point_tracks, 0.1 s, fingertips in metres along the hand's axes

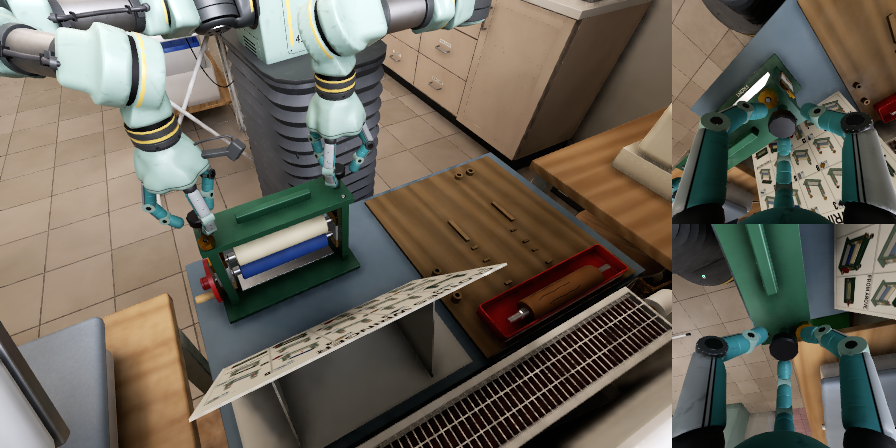R -223 -12 548, 2 65 76, -29 73 -62, 44, tips 0 -30 147, 26 15 147, -26 15 147. L 3 -100 619, 2 66 75, 96 -23 17, 45, tips 0 30 146, 26 -15 147, -27 -15 147. Base. Camera 1369, -2 -66 -75
0: (166.9, 155.7, 0.458)
1: (206.7, 201.9, 0.568)
2: (185.0, 230.4, 0.528)
3 thumb: (0.000, -0.030, 0.147)
4 index: (0.026, 0.015, 0.147)
5 middle: (-0.026, 0.015, 0.147)
10: (334.9, 107.7, 0.529)
11: (353.3, 164.4, 0.625)
12: (319.3, 171.5, 0.614)
13 thumb: (0.000, 0.030, 0.146)
14 index: (0.026, -0.015, 0.147)
15 middle: (-0.027, -0.015, 0.147)
base: (0.000, 0.000, 0.000)

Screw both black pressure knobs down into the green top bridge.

0: (166.8, 155.8, 0.458)
1: (204.9, 204.2, 0.565)
2: (186.8, 227.9, 0.532)
3 thumb: (0.000, -0.022, 0.147)
4 index: (0.019, 0.011, 0.147)
5 middle: (-0.019, 0.010, 0.147)
10: (334.9, 107.8, 0.529)
11: (350.5, 165.1, 0.624)
12: (322.3, 170.9, 0.615)
13 thumb: (0.000, 0.022, 0.146)
14 index: (0.019, -0.011, 0.147)
15 middle: (-0.019, -0.011, 0.147)
